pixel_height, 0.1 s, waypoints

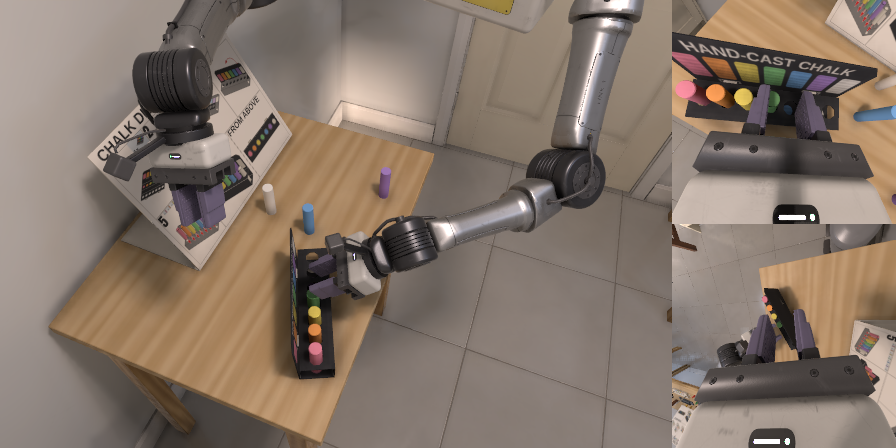R -179 537 416, 10 85 -52, -91 28 29, 26. L -27 763 448, -83 56 -4, -4 1 100, 34. Base. Camera 867, 0 80 60, 100 0 0

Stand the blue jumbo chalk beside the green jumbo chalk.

R201212330500500501500 L314234110500510500501 B500500500
